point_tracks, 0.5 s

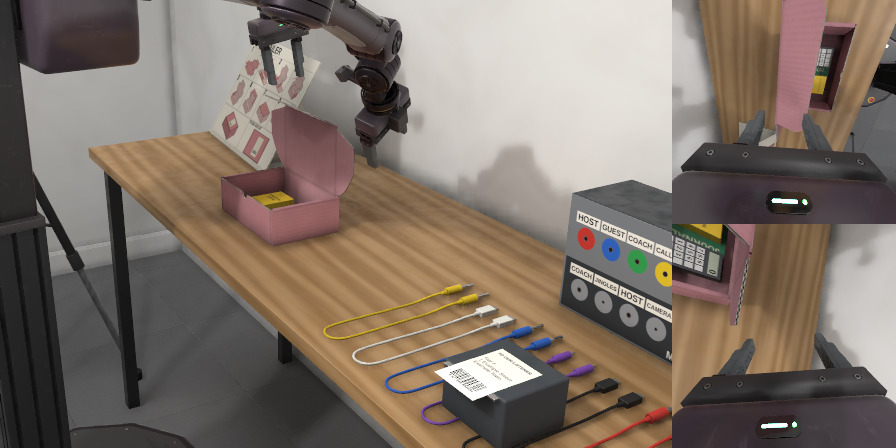R 98 -152 1615, 13 54 83, 59 -72 37, 86. L -102 -305 1723, 13 89 44, -84 34 -42, 53. Base. Camera 1446, 1 -93 -37
0: (380.7, 101.9, 1.515)
1: (370.1, 162.4, 1.595)
2: (401.9, 124.6, 1.634)
10: (275.1, 15.1, 1.670)
11: (269.1, 78.4, 1.708)
12: (300.3, 69.0, 1.738)
base: (0.000, 0.000, 0.000)

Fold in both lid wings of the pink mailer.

0: (380.6, 102.2, 1.513)
1: (370.0, 162.6, 1.594)
2: (401.8, 124.8, 1.633)
10: (275.3, 14.8, 1.668)
11: (262.0, 80.4, 1.699)
12: (307.4, 66.7, 1.743)
